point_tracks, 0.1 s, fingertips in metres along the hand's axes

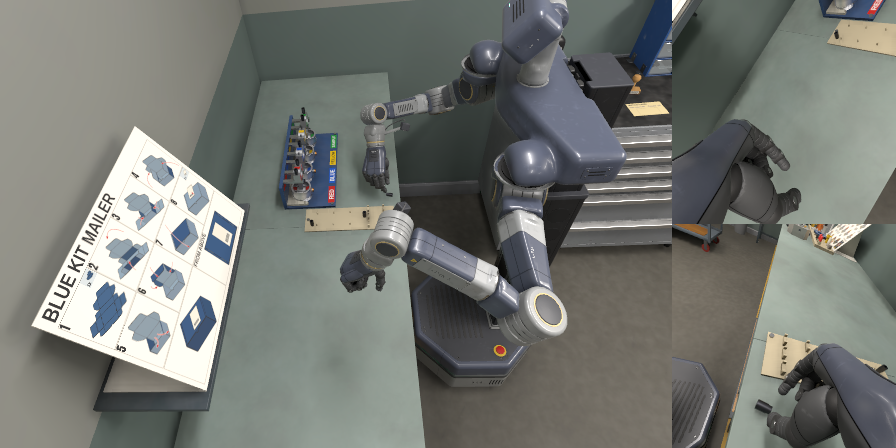R 167 -129 1425, 32 66 68, -29 75 -59, 12, tips 15 27 124, 15 65 125, 7 44 74, -10 40 66, -21 39 59. L 78 137 963, 32 68 65, 84 11 -53, 12, tips 15 -27 124, 15 -65 125, 7 -43 74, -10 -40 66, -22 -39 60. Base. Camera 1074, -9 -63 -77
0: (375.8, 157.2, 1.343)
1: (385.9, 181.2, 1.434)
2: (383.8, 187.9, 1.415)
3 thumb: (0.015, 0.027, 0.124)
4 index: (0.015, 0.065, 0.125)
5 middle: (0.007, 0.044, 0.074)
6 ring: (-0.010, 0.040, 0.066)
7 little: (-0.021, 0.039, 0.059)
10: (353.9, 249.5, 0.885)
11: (375.9, 284.9, 0.954)
12: (363.4, 282.3, 0.971)
13 thumb: (0.015, -0.027, 0.124)
14 index: (0.015, -0.065, 0.125)
15 middle: (0.007, -0.043, 0.074)
16 ring: (-0.010, -0.040, 0.066)
17 little: (-0.022, -0.039, 0.060)
base: (0.000, 0.000, 0.000)

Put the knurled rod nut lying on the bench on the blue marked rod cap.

0: (376.8, 158.6, 1.345)
1: (386.9, 182.3, 1.437)
2: (384.9, 189.1, 1.418)
3 thumb: (0.014, 0.027, 0.124)
4 index: (0.015, 0.065, 0.126)
5 middle: (0.007, 0.044, 0.073)
7 little: (-0.021, 0.040, 0.059)
10: (353.8, 249.4, 0.885)
11: (375.7, 284.8, 0.955)
12: (363.4, 282.3, 0.971)
14 index: (0.015, -0.066, 0.125)
15 middle: (0.006, -0.043, 0.074)
17 little: (-0.021, -0.039, 0.060)
